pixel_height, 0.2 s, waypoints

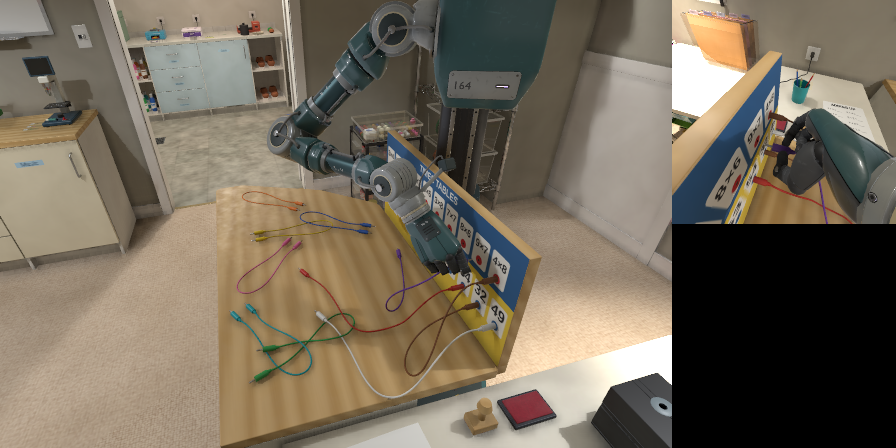R 229 512 609, 48 87 11, 22 0 -98, 1, tips 18 34 106, 19 56 108, 6 45 63, -10 43 56, -22 42 51. Base. Camera 689, -2 55 84, 100 4 0

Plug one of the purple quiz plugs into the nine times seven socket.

R458266177500500500499t500504498i501496498m500500501r500500500l501499500 B500500500
